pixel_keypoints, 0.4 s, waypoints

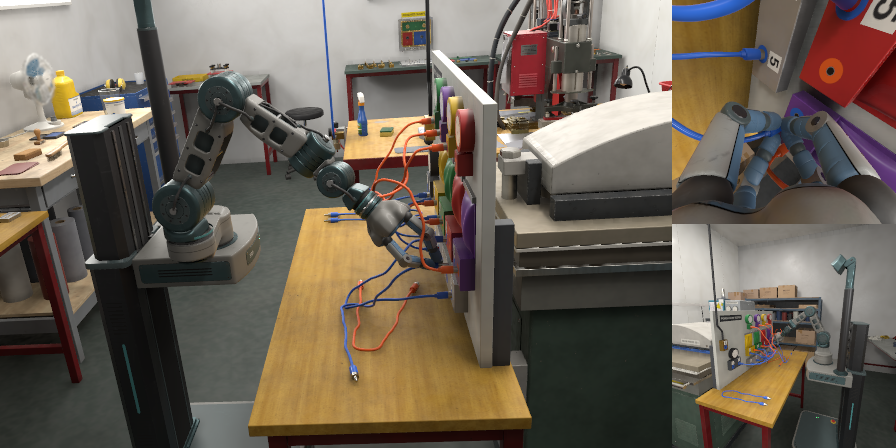R 202 71 1293, 77 63 -5, 40 -55 -73, 7, tips 0 -18 154, 7 0 157, 0 8 157, -19 0 155. Base. Camera 1522, -7 -93 -36

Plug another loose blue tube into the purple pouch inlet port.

R551494500592553498598545502t500530479i454500452m500454452r545500461 B500500500
